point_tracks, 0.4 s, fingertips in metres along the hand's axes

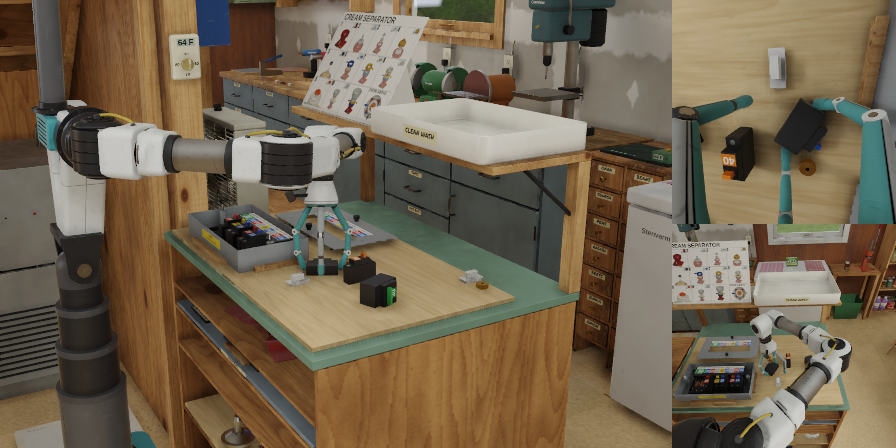R -33 101 1871, 1 100 9, 1 -9 100, 93, tips 0 -56 199, 43 29 199, -42 28 199. Base. Camera 1558, -1 -95 -30
0: (320.6, 215.0, 1.860)
1: (320.2, 269.7, 1.815)
2: (321.7, 262.5, 1.928)
3 thumb: (0.000, -0.056, 0.199)
4 index: (0.043, 0.029, 0.199)
5 middle: (-0.042, 0.028, 0.199)
base: (0.000, 0.000, 0.000)

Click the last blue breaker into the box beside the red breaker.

0: (320.7, 208.7, 1.856)
1: (320.3, 263.2, 1.814)
2: (321.8, 256.7, 1.921)
3 thumb: (0.000, -0.047, 0.199)
4 index: (0.044, 0.027, 0.199)
5 middle: (-0.044, 0.026, 0.199)
